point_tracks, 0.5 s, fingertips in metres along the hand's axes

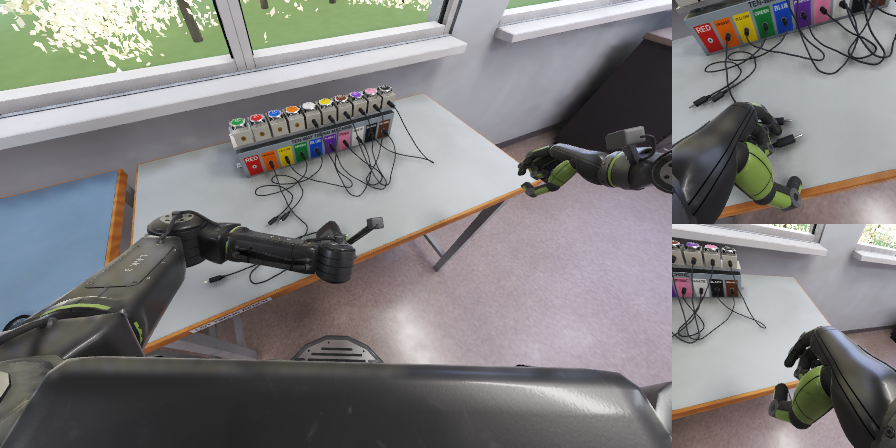R 415 -95 507, -40 38 83, 19 -86 48, 13, tips 17 27 106, 17 66 108, 6 44 74, -10 40 66, -22 40 59. L 24 53 622, 36 35 87, 54 69 -49, 40, tips 15 -9 116, 15 -84 117, 6 -44 74, -10 -40 66, -21 -39 60. Base. Head 1 56. Camera 558, 0 -56 -83
0: (589.7, 145.6, 0.407)
1: (519.7, 186.5, 0.499)
2: (516.7, 175.5, 0.515)
3 thumb: (0.017, 0.027, 0.106)
4 index: (0.017, 0.066, 0.108)
5 middle: (0.006, 0.044, 0.074)
6 ring: (-0.010, 0.040, 0.066)
7 little: (-0.022, 0.040, 0.059)
10: (327.0, 228.0, 0.518)
11: (349.9, 250.2, 0.607)
12: (337.9, 234.4, 0.637)
13 thumb: (0.015, -0.009, 0.116)
14 index: (0.015, -0.084, 0.117)
15 middle: (0.006, -0.044, 0.074)
16 ring: (-0.010, -0.040, 0.066)
17 little: (-0.021, -0.039, 0.060)
base: (0.000, 0.000, 0.000)
head: (0.021, 0.970)

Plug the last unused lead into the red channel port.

0: (589.7, 145.6, 0.407)
1: (519.7, 186.6, 0.499)
2: (516.7, 175.5, 0.515)
6 ring: (-0.010, 0.041, 0.066)
7 little: (-0.022, 0.039, 0.059)
10: (327.1, 230.9, 0.527)
11: (349.7, 252.3, 0.616)
12: (337.8, 236.7, 0.646)
14 index: (0.015, -0.084, 0.116)
15 middle: (0.007, -0.043, 0.074)
16 ring: (-0.010, -0.040, 0.065)
